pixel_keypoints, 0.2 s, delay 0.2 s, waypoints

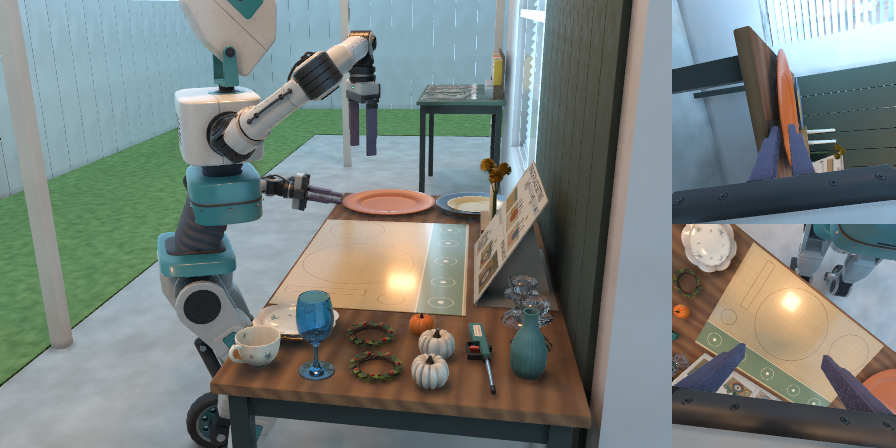R 70 -203 1735, 3 95 31, -28 -29 92, 128. L 9 -94 2434, 98 18 -12, 13 -93 -33, 16. Base. Camera 679, -3 -95 -31

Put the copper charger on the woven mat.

R525313500535390500517375500 L474455500506457500506465498 B500500500
